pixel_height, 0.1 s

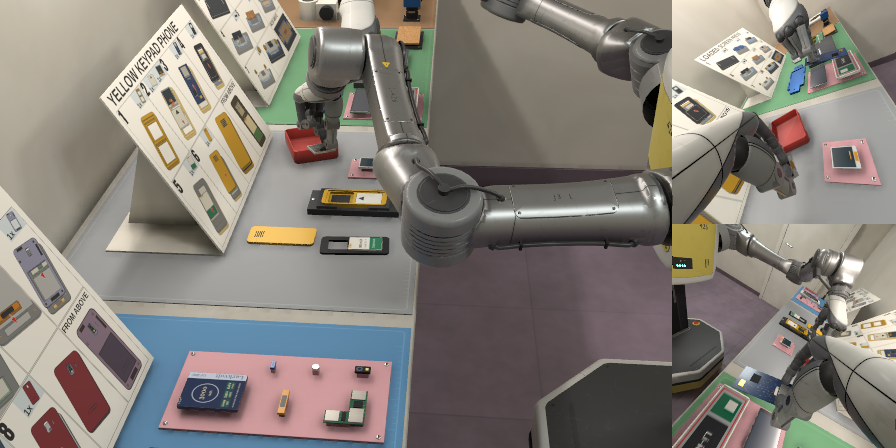R 46 640 1574, 12 99 -2, -13 0 -99, 7, tips 17 34 123, 18 67 124, 7 48 68, -11 47 60. L -44 671 1337, 1 100 0, 40 -1 -92, 0, tips 18 -41 122, 19 -62 124, 7 -48 70, -11 -46 62. Base. Camera 740, -2 53 85, 100 4 0

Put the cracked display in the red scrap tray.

R370072100500500500493t501515495i503486493m500500501r500500500 L320135068500481502500t500493498i501507497m500500500r500500499 B500500500
